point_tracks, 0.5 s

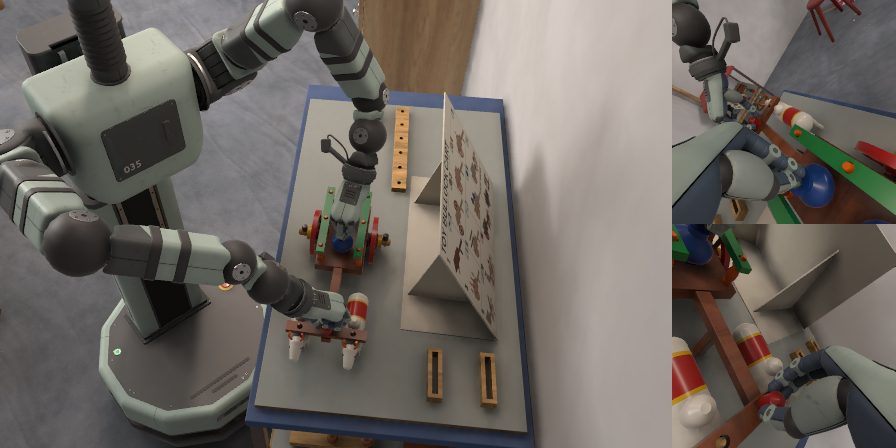R -19 182 1200, -2 63 78, 99 -12 12, 14, tips 13 26 105, 20 51 105, 5 55 106, -8 35 50. L 12 12 1300, -1 62 78, 35 -73 58, 0, tips 11 -38 104, 20 -39 105, 5 -45 105, -8 -35 52. Base. Camera 1171, 2 -62 -78
0: (325.2, 286.1, 1.107)
1: (315.7, 323.7, 1.198)
2: (334.0, 321.2, 1.202)
3: (0.013, 0.026, 0.105)
4: (0.020, 0.051, 0.105)
5: (0.005, 0.055, 0.106)
6: (-0.008, 0.035, 0.050)
10: (341.8, 189.0, 1.206)
11: (342.7, 225.5, 1.306)
12: (339.1, 232.9, 1.294)
13: (0.011, -0.038, 0.104)
14: (0.020, -0.039, 0.105)
15: (0.005, -0.045, 0.105)
16: (-0.008, -0.035, 0.052)
base: (0.000, 0.000, 0.000)

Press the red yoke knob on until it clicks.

0: (325.2, 286.8, 1.110)
1: (319.4, 323.8, 1.202)
2: (330.5, 322.2, 1.204)
3: (0.013, 0.034, 0.103)
4: (0.019, 0.049, 0.105)
5: (0.005, 0.050, 0.104)
10: (342.5, 189.2, 1.204)
11: (343.0, 225.5, 1.304)
12: (339.5, 232.9, 1.292)
13: (0.013, -0.041, 0.103)
14: (0.020, -0.039, 0.104)
15: (0.005, -0.042, 0.104)
